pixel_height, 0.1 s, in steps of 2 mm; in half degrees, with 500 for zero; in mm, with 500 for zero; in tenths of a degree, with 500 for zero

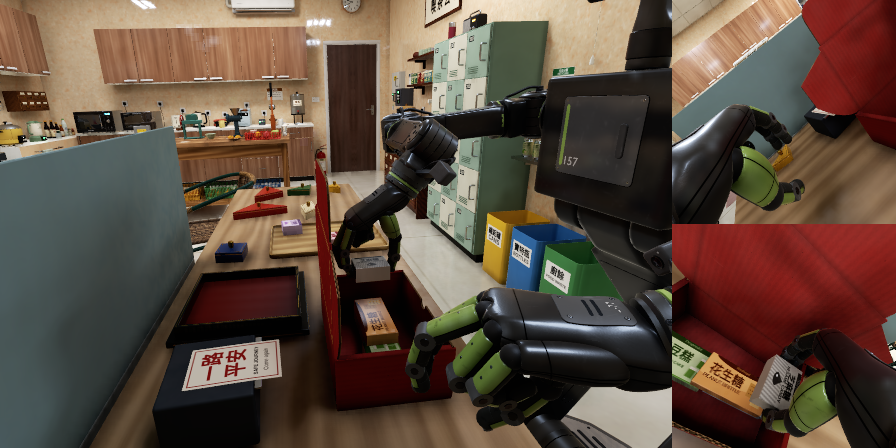R 47 268 587, 0 100 0, -99 0 -12, 54, tips 15 11 124, 24 80 125, 6 80 125, -10 42 56, -22 41 51. L 92 229 251, -51 85 15, 82 53 -22, 46, tips 15 -16 124, 24 -77 125, 7 -78 125, -10 -40 66, -21 -39 60. Base. Camera 1187, -1 31 95, 100 3 0

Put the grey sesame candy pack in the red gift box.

R368269455500500500486t501509500i500497500m500494499r500500500l501499501 L457391479500500500499t500500500i500499500m500500500r500500500l500501499 B500500500
